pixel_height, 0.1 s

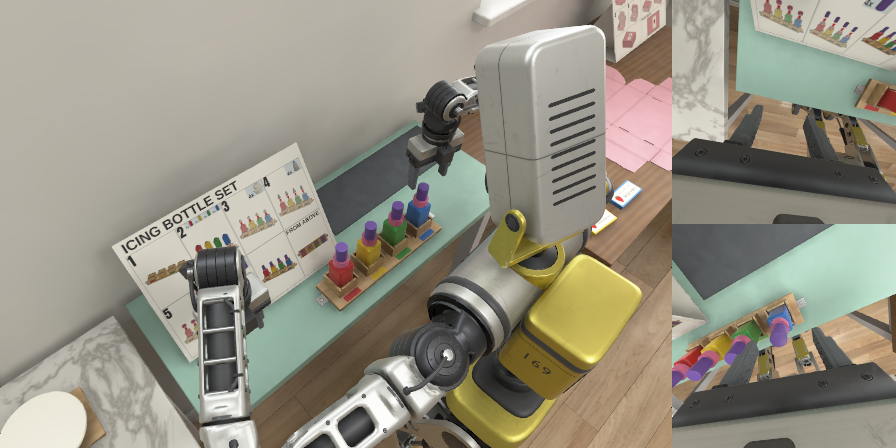R 210 763 729, 0 100 0, 87 0 49, 75. L -161 754 344, -1 100 0, 74 0 67, 57. Base. Camera 947, 0 79 61, 100 0 0

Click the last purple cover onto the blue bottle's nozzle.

R437156224500458500523 L242332193 B500500500
